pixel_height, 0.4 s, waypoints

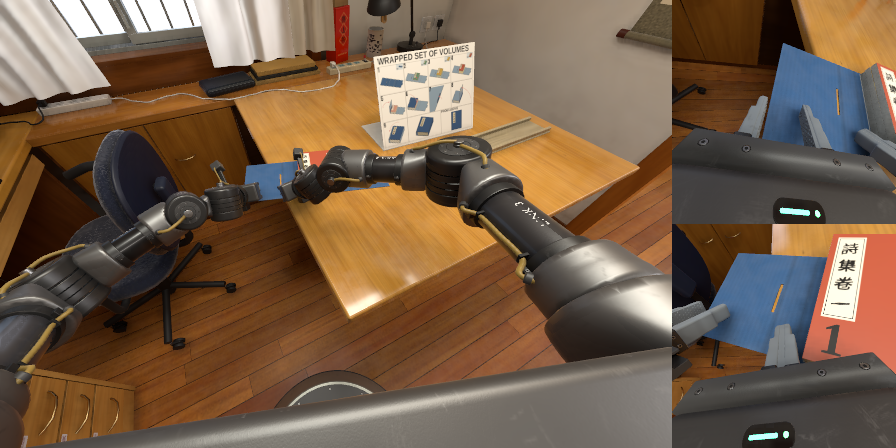R -143 526 574, -44 63 64, 83 0 57, 0. L -274 526 563, -8 57 82, 98 -11 17, 45. Base. Camera 543, 0 78 63, 100 0 0

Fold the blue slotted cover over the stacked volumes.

R290189009499501499500 L249185032 B500500500
